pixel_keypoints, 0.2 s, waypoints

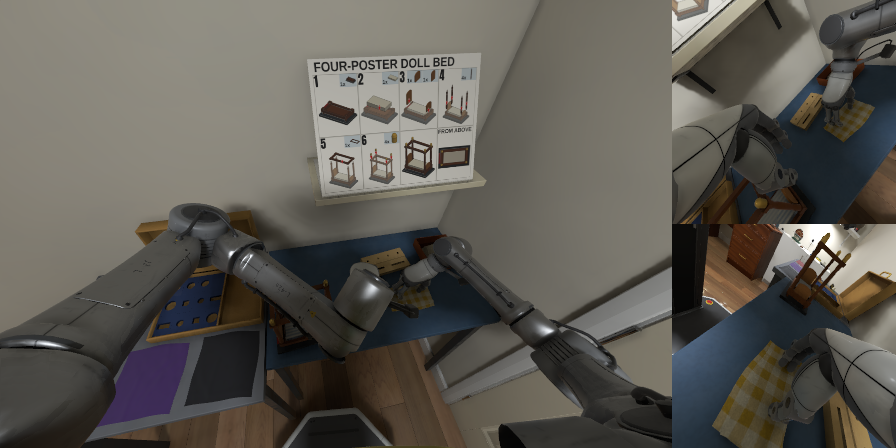R 268 249 826, 1 70 71, -99 13 -11, 58, tips 13 14 134, 26 88 136, 7 88 135, -11 43 71. L 77 187 591, 0 70 71, -13 70 -70, 32, tips 15 -27 134, 25 -75 135, 7 -75 135, -11 -43 72. Base. Head -4 45. Camera 784, 0 -70 -71

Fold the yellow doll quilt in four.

R580575502583598503560604501t500500500i500500500m500500500r500500500 L533567501528622496529590505t500500500i500501500m500501500r500500500 B500500500
